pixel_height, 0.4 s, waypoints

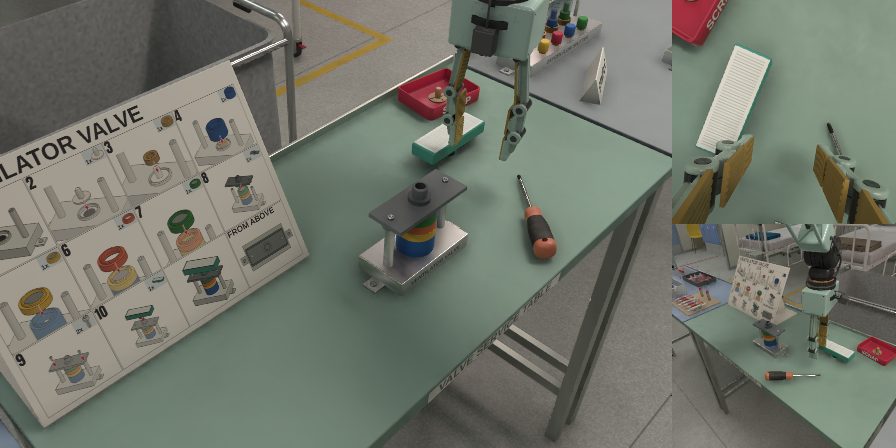R 234 653 964, 1 100 -1, 87 -2 -50, 74. Camera 736, 0 66 75, 100 0 0

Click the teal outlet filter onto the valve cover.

R451110082502531501500
